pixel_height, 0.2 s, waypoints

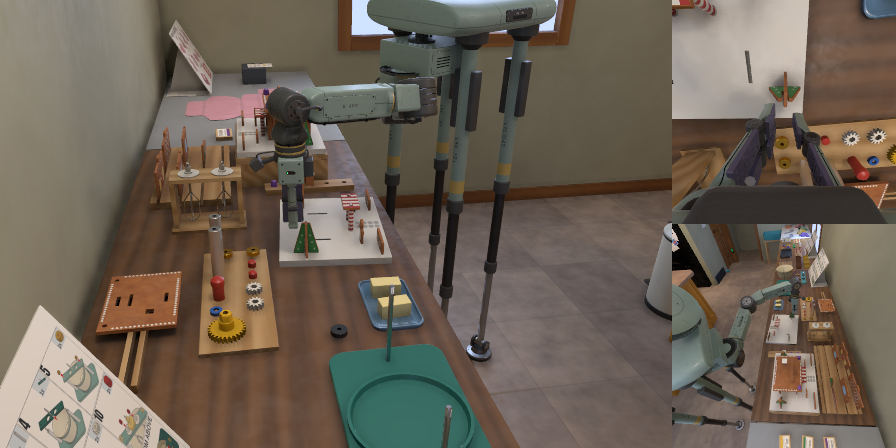R -90 573 1179, 1 100 0, 6 0 -100, 22. Base. Camera 678, 0 45 89, 100 -1 0

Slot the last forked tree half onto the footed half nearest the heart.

R286194146500490500500 B500500500
